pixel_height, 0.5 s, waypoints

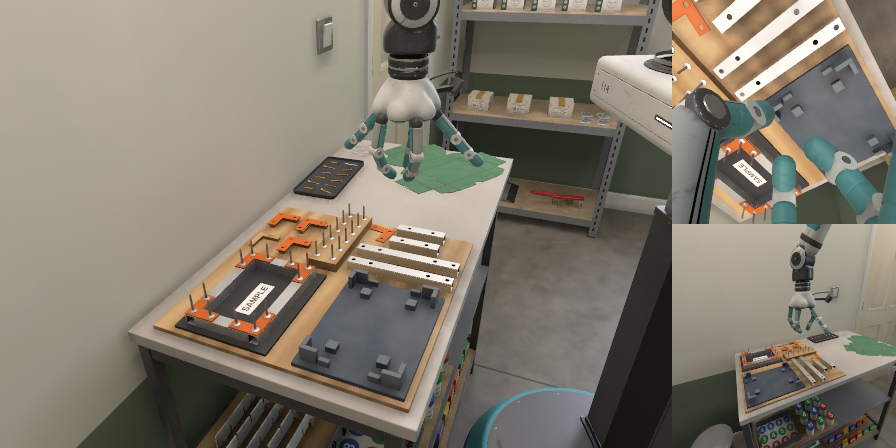R 103 328 756, 0 100 0, -41 0 -91, 32, tips 0 -24 147, 112 -36 130, 13 19 146, -14 19 146, -112 -36 130. Base. Camera 560, -1 50 87, 100 3 0

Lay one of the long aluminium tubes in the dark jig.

R399247076500500500501t500499499i501500499m500500500r500500500l499500499 B500500500
